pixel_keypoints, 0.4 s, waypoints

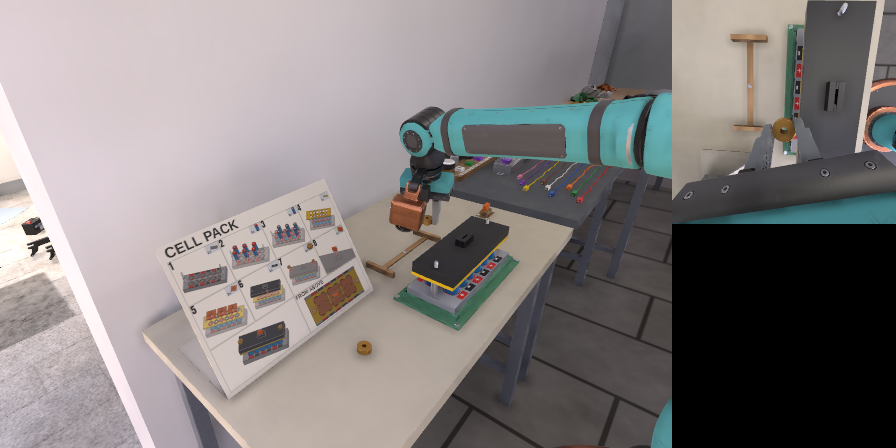R 218 -15 938, 16 77 62, 88 17 -43, 29. Base. Camera 605, -5 -88 -46

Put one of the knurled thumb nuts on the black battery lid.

R598463395591526402608532402 B500500500
